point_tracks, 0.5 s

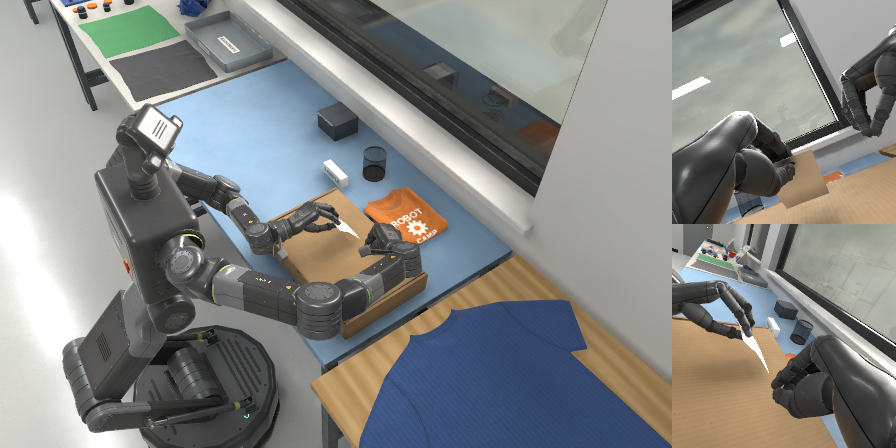R 94 62 1595, -33 37 87, 0 -92 40, 0, tips 15 41 124, 21 51 126, 4 50 125, -12 51 122, -27 53 109. L -2 -3 1655, 82 17 54, -42 83 37, 0, tips 15 -41 123, 21 -51 125, 4 -53 124, -12 -51 121, -28 -51 109. Base. Camera 1385, 1 -68 -74
0: (386.4, 229.6, 1.491)
1: (368.8, 248.7, 1.591)
2: (368.6, 241.9, 1.599)
3: (0.015, 0.041, 0.124)
4: (0.021, 0.051, 0.126)
5: (0.004, 0.050, 0.125)
6: (-0.012, 0.051, 0.122)
7: (-0.027, 0.053, 0.109)
10: (298.7, 214.4, 1.590)
11: (332.8, 224.8, 1.659)
12: (335.7, 219.1, 1.651)
13: (0.015, -0.041, 0.123)
14: (0.021, -0.051, 0.125)
15: (0.004, -0.053, 0.124)
16: (-0.012, -0.051, 0.121)
17: (-0.028, -0.051, 0.109)
base: (0.000, 0.000, 0.000)

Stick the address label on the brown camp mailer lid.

0: (386.4, 229.5, 1.492)
1: (368.8, 248.6, 1.591)
2: (368.6, 241.8, 1.599)
3: (0.016, 0.044, 0.123)
4: (0.021, 0.048, 0.125)
5: (0.004, 0.049, 0.125)
6: (-0.012, 0.052, 0.122)
7: (-0.027, 0.054, 0.109)
10: (301.7, 221.5, 1.582)
11: (335.8, 231.8, 1.651)
12: (338.8, 226.1, 1.644)
13: (0.016, -0.051, 0.120)
14: (0.020, -0.043, 0.121)
15: (0.004, -0.049, 0.122)
